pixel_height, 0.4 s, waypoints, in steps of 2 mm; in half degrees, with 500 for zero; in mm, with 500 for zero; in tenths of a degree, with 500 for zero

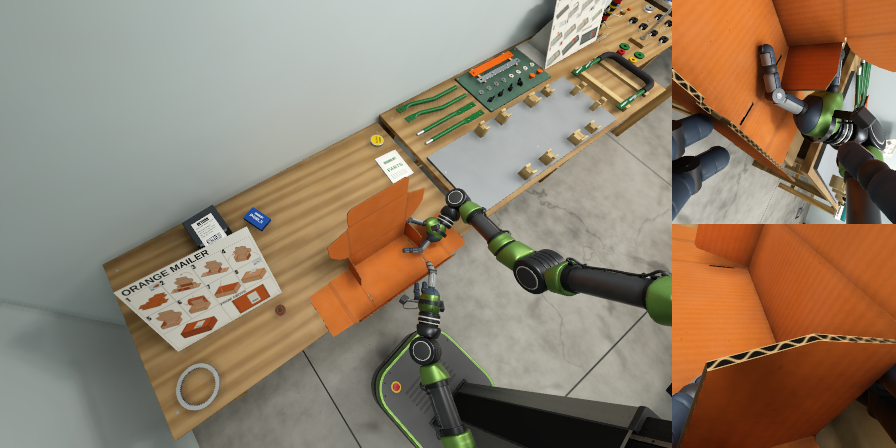R 296 1038 412, -92 33 -19, -30 -31 90, 69, tips 0 -44 146, 12 42 146, -12 43 146. L 334 958 253, 16 50 85, 9 -86 50, 75, tips 0 44 145, 12 -53 146, -12 -43 147. Base. Camera 1885, 4 91 41, 100 -5 0

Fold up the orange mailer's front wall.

R401240416504501498519t500481499i500499500m500500500 L412260458485509503490t500501500i500520500m500501500 B500500500
